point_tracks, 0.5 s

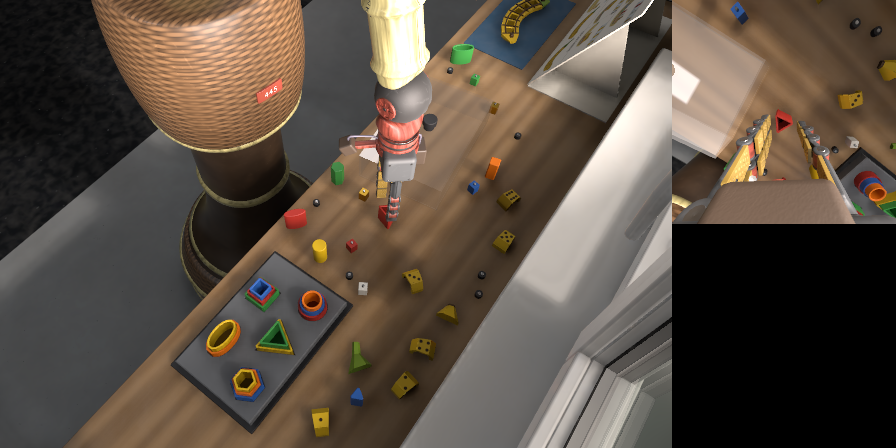R 101 -43 1015, 2 52 85, 6 85 -52, 42. Base. Camera 1684, -2 -52 -85
0: (393.9, 160.4, 0.912)
1: (387.3, 186.5, 1.031)
2: (391.0, 214.1, 0.999)
base: (0.000, 0.000, 0.000)

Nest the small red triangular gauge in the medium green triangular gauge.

0: (392.8, 161.2, 0.912)
1: (386.4, 187.1, 1.031)
2: (390.0, 214.8, 0.999)
